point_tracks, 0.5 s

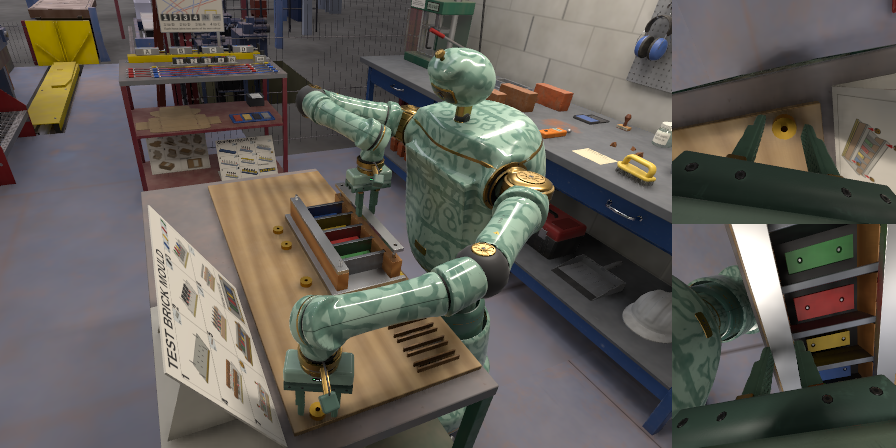R 80 -37 1147, -5 84 54, -92 17 -35, 28. L -32 321 742, -4 84 54, -100 -5 1, 47. Base. Camera 1564, 5 -84 -54
0: (368.5, 169.1, 1.082)
1: (372.3, 208.0, 1.155)
2: (356.5, 210.8, 1.139)
10: (318.5, 360.4, 0.678)
11: (297.9, 405.3, 0.742)
12: (336.0, 407.5, 0.742)
base: (0.000, 0.000, 0.000)

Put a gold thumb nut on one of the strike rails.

0: (368.0, 175.9, 1.093)
1: (370.5, 214.2, 1.165)
2: (357.5, 216.7, 1.151)
10: (318.5, 362.1, 0.680)
11: (297.9, 406.6, 0.744)
12: (335.9, 408.9, 0.744)
